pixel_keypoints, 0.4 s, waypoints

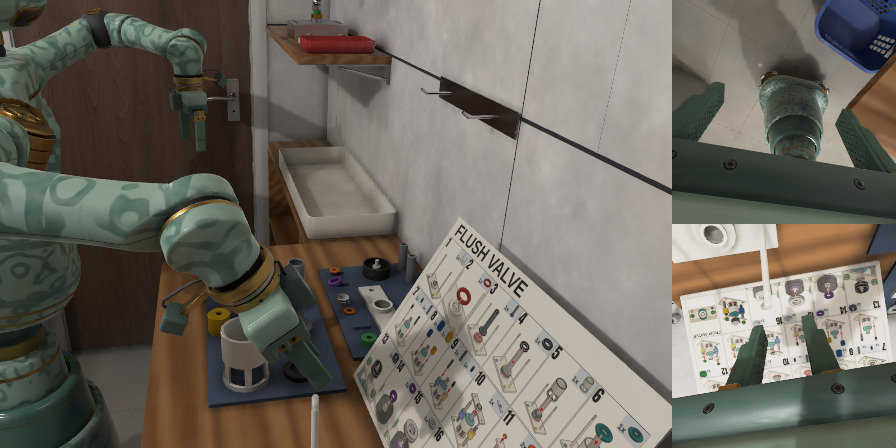R -26 151 634, 46 73 51, -32 -39 86, 35. L -343 -203 1404, -3 91 40, 49 37 -79, 110. Base. Camera 594, 3 -91 -40

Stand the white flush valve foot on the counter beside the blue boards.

R417615489486748488472700489 L354298500366383500349363500 B500500500
